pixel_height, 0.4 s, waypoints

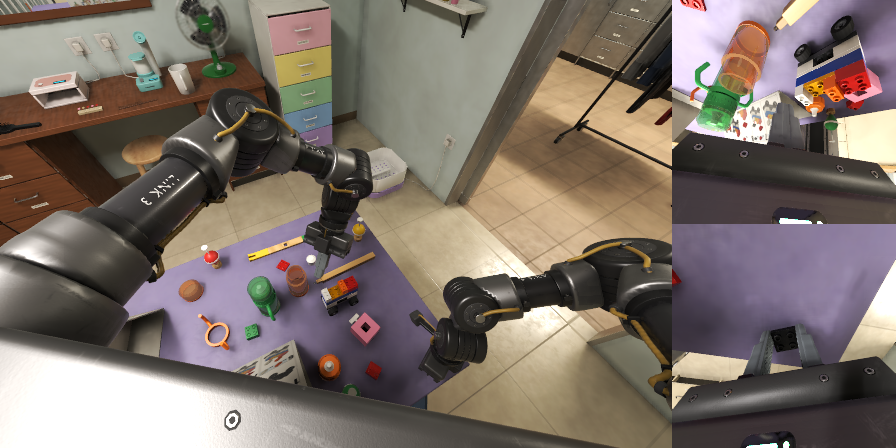R 238 738 125, 0 100 0, 63 0 78, 31. L -42 610 307, -25 82 -51, 90 0 -44, 0. Base. Camera 751, 0 80 60, 100 0 0

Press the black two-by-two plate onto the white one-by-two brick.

R428360012500500500469 L323270141485470505500 B500500500
